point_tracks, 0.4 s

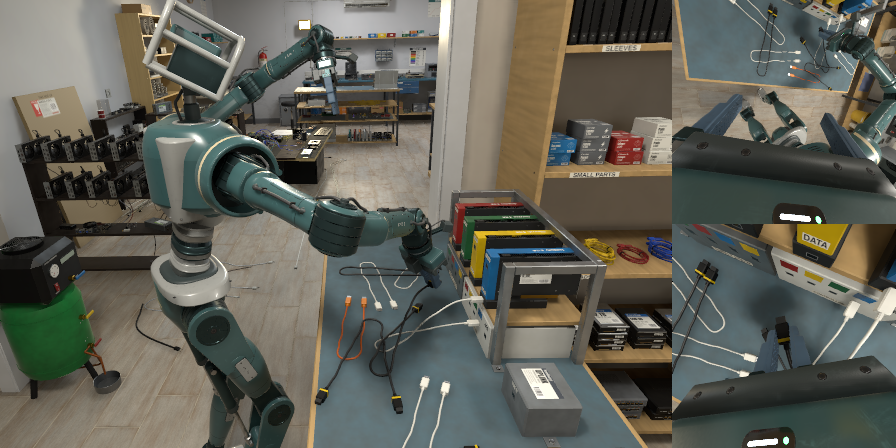R 247 145 1121, 38 72 58, 58 30 -76, 17. L -7 -355 1308, 18 98 -3, -10 -1 -99, 110. Base. Camera 1514, -3 -92 -39
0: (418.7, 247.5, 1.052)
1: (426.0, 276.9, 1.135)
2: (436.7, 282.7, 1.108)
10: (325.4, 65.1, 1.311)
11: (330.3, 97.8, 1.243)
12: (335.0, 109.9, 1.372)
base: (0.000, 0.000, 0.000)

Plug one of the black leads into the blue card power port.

0: (420.9, 223.3, 1.004)
1: (439.4, 259.3, 1.064)
2: (442.9, 263.1, 1.046)
10: (325.4, 65.1, 1.311)
11: (330.4, 97.8, 1.243)
12: (335.1, 109.9, 1.372)
